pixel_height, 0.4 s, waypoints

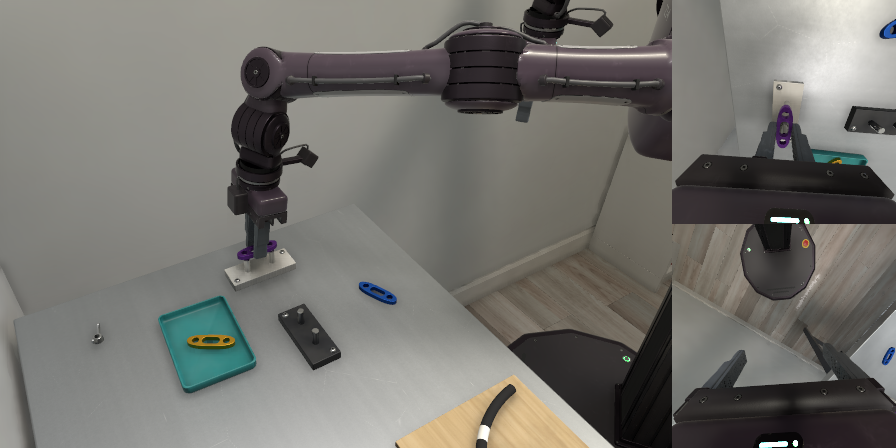R 340 425 925, 0 100 0, -37 0 -93, 110. L -129 582 711, -11 99 -6, 51 0 -86, 21. Camera 641, 0 60 80, 100 0 0

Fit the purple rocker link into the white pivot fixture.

R527100216500500500500 L257244059500500500479
